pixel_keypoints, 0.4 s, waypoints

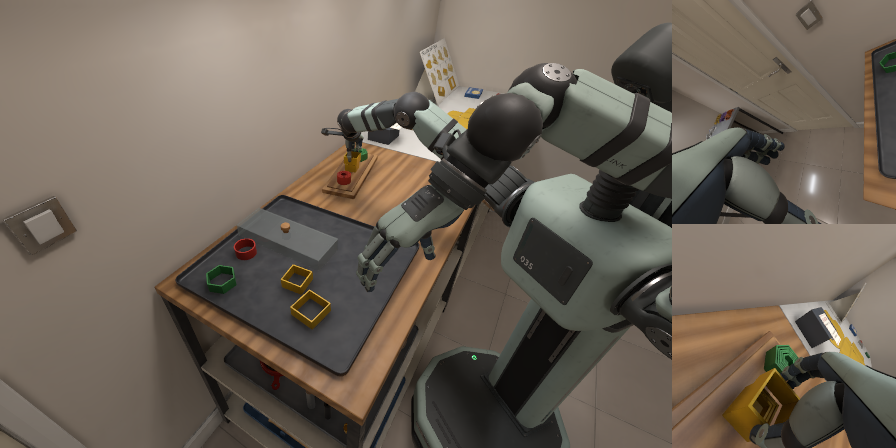R 62 -260 1293, 1 78 62, 34 -59 73, 48, tips 13 9 105, 20 69 105, 5 69 105, -9 36 47. L 81 52 451, 1 78 63, 94 -22 27, 81, tips 13 10 103, 18 -89 104, 3 -89 105, -11 -90 102. Base. Camera 1547, 0 -78 -63

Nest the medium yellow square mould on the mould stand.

R516355506513404510517396501t501511499i500494500m500493499r500500500 L572442500 B500500500
